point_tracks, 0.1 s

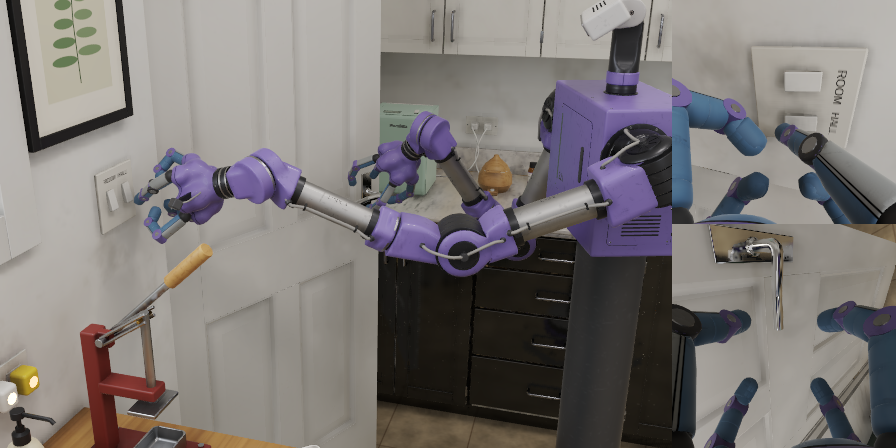R 101 -93 2117, -50 51 70, -11 76 -64, 99, tips 0 -59 179, 59 0 179, 0 60 179, -59 0 179. L -383 -49 1538, -91 15 38, -40 -43 -81, 15, tips 0 0 179, 34 0 132, 0 -35 132, -34 0 132. Camera 1716, -1 -94 -34
0: (396.1, 164.2, 2.033)
1: (373.6, 173.2, 2.155)
2: (370.1, 205.5, 2.079)
3: (0.000, -0.059, 0.179)
4: (0.059, 0.000, 0.179)
5: (0.000, 0.060, 0.179)
6: (-0.059, 0.000, 0.179)
10: (192.7, 188.3, 1.492)
11: (136.2, 194.3, 1.524)
12: (146.8, 202.3, 1.552)
13: (0.000, 0.000, 0.179)
14: (0.034, 0.000, 0.132)
15: (0.000, -0.035, 0.132)
16: (-0.034, 0.000, 0.132)

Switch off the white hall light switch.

0: (396.2, 164.2, 2.033)
1: (373.7, 173.3, 2.155)
2: (370.1, 205.5, 2.079)
5: (0.000, 0.059, 0.179)
10: (187.7, 187.6, 1.496)
11: (131.4, 193.7, 1.527)
12: (142.1, 201.8, 1.556)
14: (0.035, 0.000, 0.133)
